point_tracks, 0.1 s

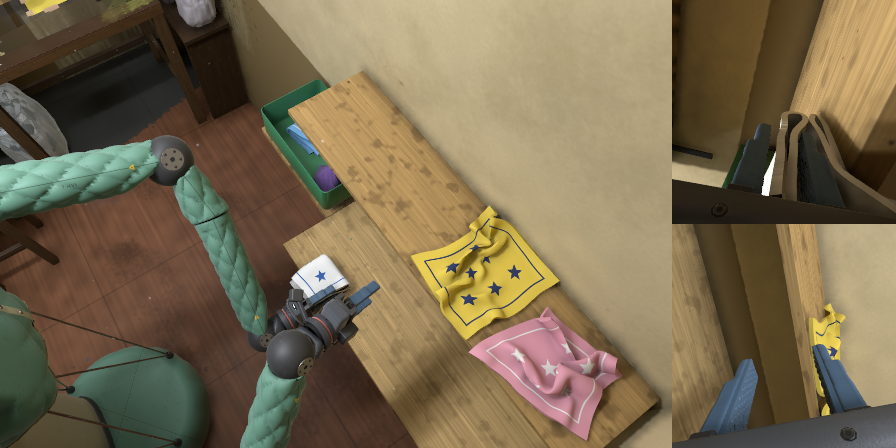R 67 145 990, 72 -44 54, 22 -60 -77, 50. L -15 184 1310, 83 -51 22, 5 47 88, 24. Base. Camera 2079, -2 -43 -90
0: (325.1, 326.5, 0.925)
1: (363.2, 302.0, 1.017)
2: (372.4, 285.3, 0.963)
10: (291.8, 315.4, 1.283)
11: (330.1, 293.8, 1.329)
12: (329.1, 288.2, 1.290)
base: (0.000, 0.000, 0.000)

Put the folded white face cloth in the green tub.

0: (325.1, 326.5, 0.925)
1: (363.3, 302.0, 1.017)
2: (372.4, 285.4, 0.963)
10: (291.7, 315.5, 1.282)
11: (330.0, 293.8, 1.328)
12: (329.0, 288.2, 1.289)
